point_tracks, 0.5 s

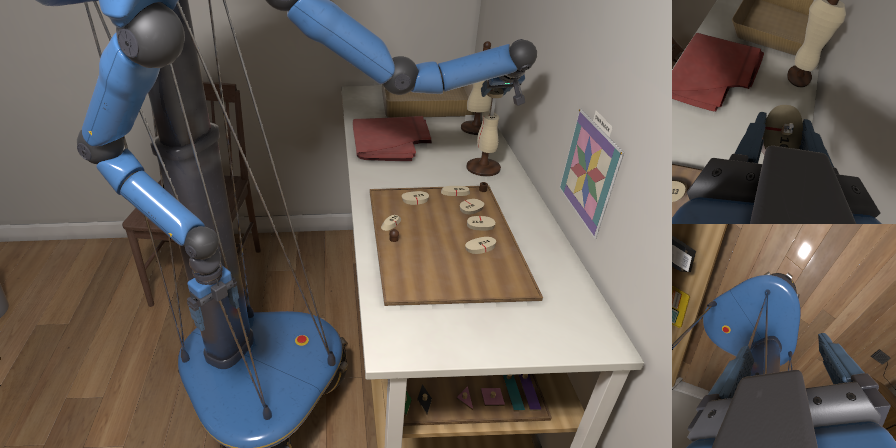R -299 224 1336, 3 81 58, -70 43 -57, 94. L 475 -402 1600, -3 16 99, 100 -8 5, 49. Base. Camera 1683, -3 -81 -58
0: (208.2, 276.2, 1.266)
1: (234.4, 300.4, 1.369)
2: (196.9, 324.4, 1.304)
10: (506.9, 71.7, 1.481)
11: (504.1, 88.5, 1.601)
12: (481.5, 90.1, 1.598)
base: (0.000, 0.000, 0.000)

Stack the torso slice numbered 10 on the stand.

0: (208.6, 275.8, 1.266)
1: (234.7, 300.1, 1.369)
2: (197.2, 324.0, 1.303)
10: (503.5, 91.7, 1.517)
11: (500.6, 106.8, 1.636)
12: (479.4, 108.4, 1.633)
